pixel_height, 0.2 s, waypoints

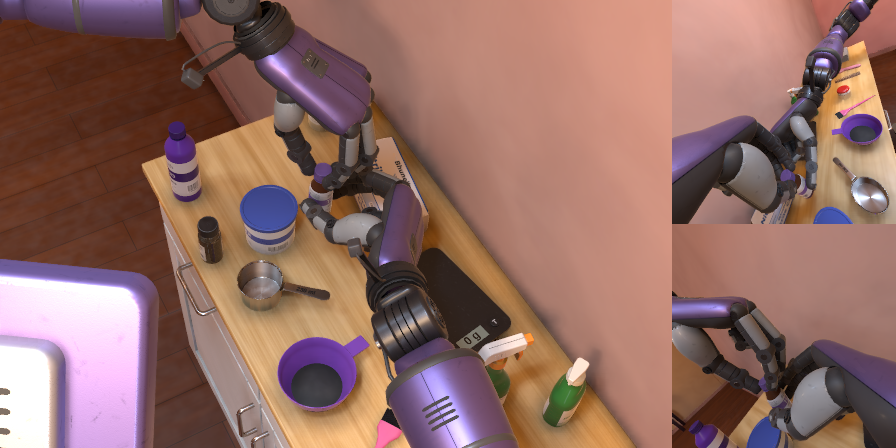R 10 1229 954, -70 39 60, 65 -1 76, 31, tips 26 52 218, 41 110 219, 11 109 219, -17 72 100, -38 72 91. L 3 1161 959, 0 100 0, -94 0 35, 16, tips 26 -60 216, 41 -101 219, 10 -103 219, -17 -75 98, -38 -73 89. Camera 1388, 2 81 59, 100 -2 0

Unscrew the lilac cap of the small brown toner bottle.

R324196159500500500485t503536488i498484495m499482493r499502498l500501498 L321167228500476500485t502469489i497516494m500516492r500500499l501500500
